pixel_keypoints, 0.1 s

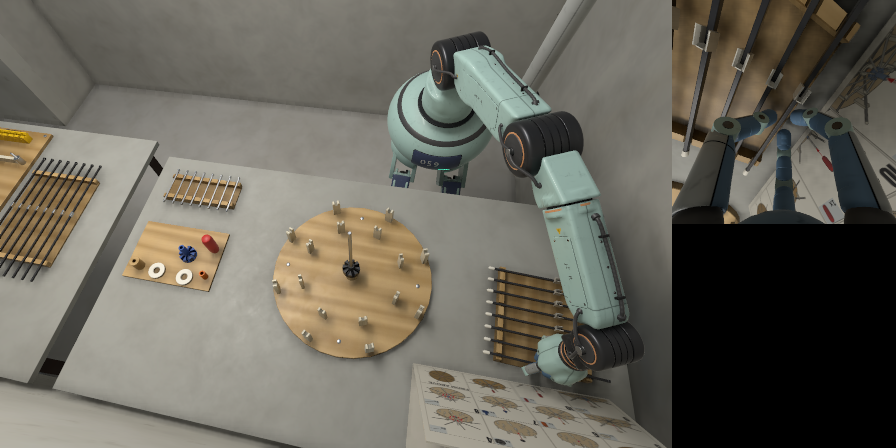R 451 315 828, 5 48 88, -24 86 -46, 19, tips 0 -18 147, 15 9 147, -15 9 147. Base. Camera 929, -5 -47 -88

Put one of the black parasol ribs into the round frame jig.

R728697500701699498701721502t500503500i498499500m502499500 B500500500
